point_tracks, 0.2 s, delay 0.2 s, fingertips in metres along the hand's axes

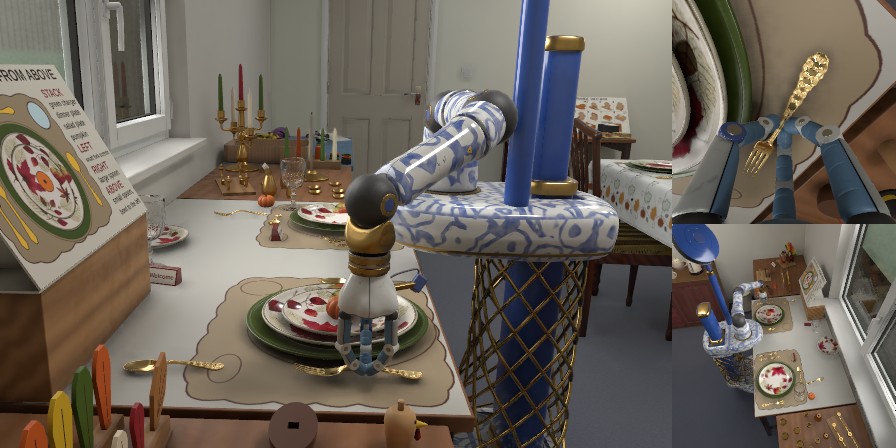R 45 210 900, -2 97 26, -2 26 -97, 3, tips 0 -13 147, 6 5 146, -6 4 146. Base. Camera 457, 2 -97 -25
0: (367.5, 288.3, 0.869)
1: (364.9, 360.0, 0.911)
2: (365.3, 367.4, 0.889)
3 thumb: (0.000, -0.013, 0.147)
4 index: (0.006, 0.005, 0.146)
5 middle: (-0.006, 0.004, 0.146)
base: (0.000, 0.000, 0.000)

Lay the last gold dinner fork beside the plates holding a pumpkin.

0: (366.5, 292.8, 0.872)
1: (363.8, 364.9, 0.912)
2: (364.2, 371.4, 0.892)
3 thumb: (0.000, -0.004, 0.143)
4 index: (-0.002, -0.001, 0.141)
5 middle: (0.002, -0.001, 0.140)
